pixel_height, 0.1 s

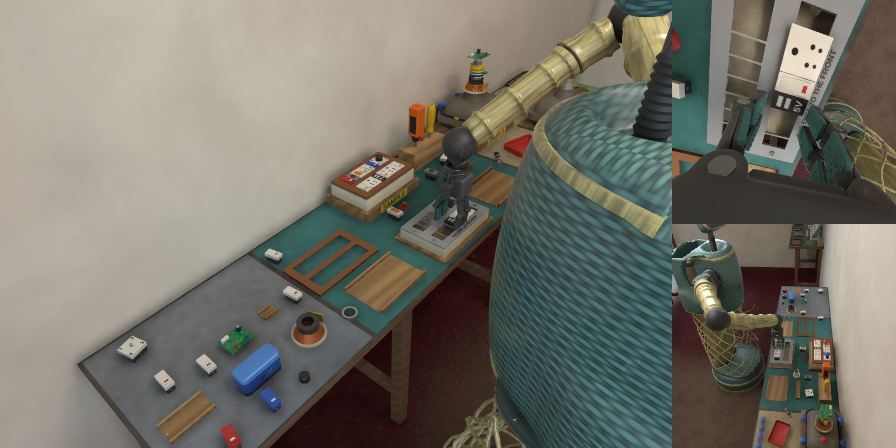R 277 853 1126, -1 100 1, 73 1 -68, 53. Camera 933, -3 61 79, 100 6 0

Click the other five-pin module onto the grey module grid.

R451200111500499499500
